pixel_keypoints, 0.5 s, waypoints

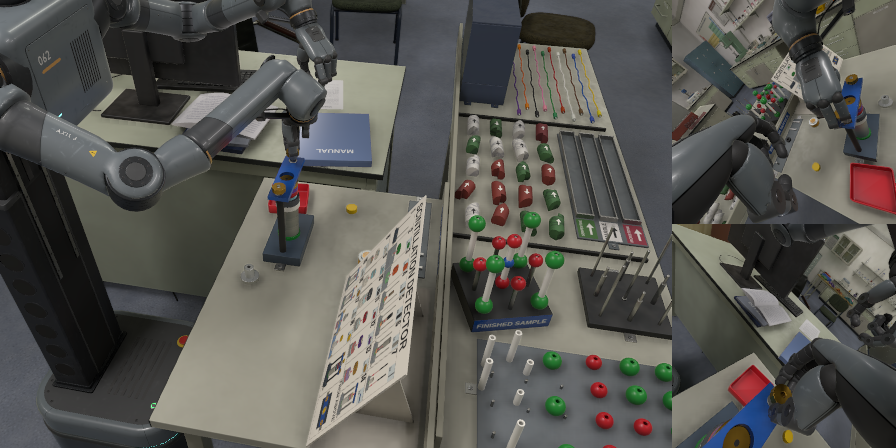R -99 -168 1304, -4 75 66, -14 -65 74, 22, tips 17 26 123, 25 64 125, 6 63 124, -13 42 57. L -50 -329 1362, -1 76 65, -63 -51 58, 11, tips 17 -27 107, 26 -65 109, 6 -44 75, -13 -40 66. Base. Camera 958, 2 -75 -66

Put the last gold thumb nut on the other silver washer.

R455323503456397508455387499t501512497i499493498m500494498r500499500 L477220500473288501483297498t500501500i500500500m500500499r500500500 B500500500
